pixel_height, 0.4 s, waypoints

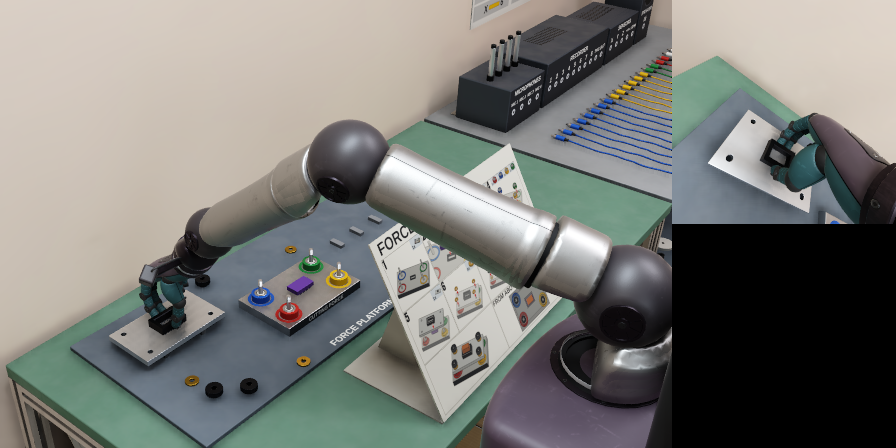R -275 902 1146, 0 100 0, -75 0 66, 30, tips 15 25 124, 24 69 125, 7 70 125, -10 40 59, -21 39 54. Base. Camera 951, 1 53 85, 100 -1 0

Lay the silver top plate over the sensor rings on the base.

R164296087500500500485t504538483i497478493m498479492r499502498l500501499 B500500500
